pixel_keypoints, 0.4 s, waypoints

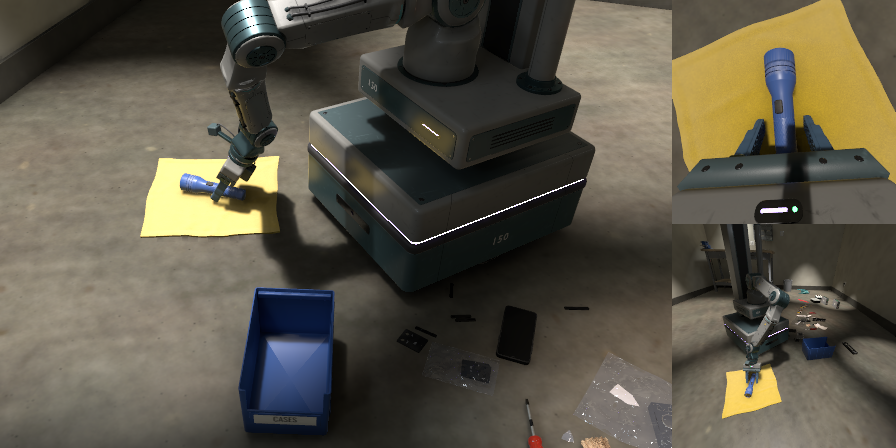R -288 -88 1631, -50 59 64, 24 -61 75, 55. Camera 1000, 3 -77 -63

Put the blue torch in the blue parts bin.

R403402501379459504389437499
